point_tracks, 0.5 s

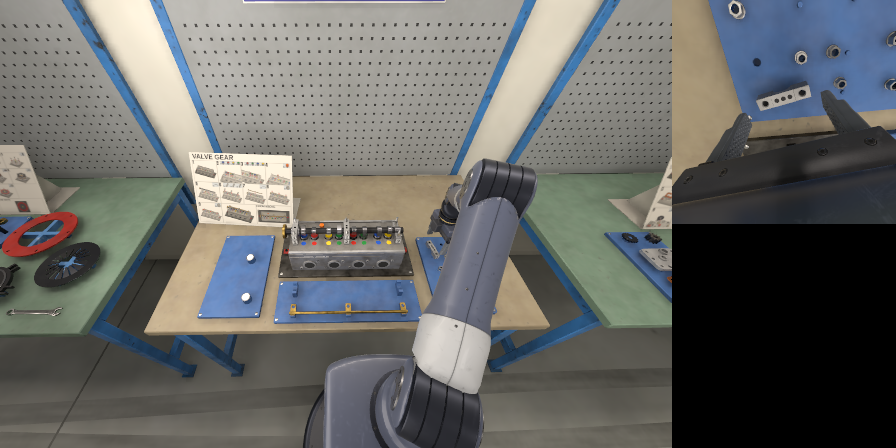R 378 65 904, -1 68 74, 21 72 -66, 88. Base. Head 0 48. Camera 778, 0 -67 -74
0: (446.9, 218.3, 0.815)
1: (428.9, 229.7, 0.939)
2: (442.8, 251.9, 0.868)
base: (0.000, 0.000, 0.000)
head: (0.001, 0.838)

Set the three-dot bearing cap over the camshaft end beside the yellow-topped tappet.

0: (445.0, 221.7, 0.829)
1: (427.4, 232.5, 0.953)
2: (441.2, 254.5, 0.882)
head: (0.000, 0.837)
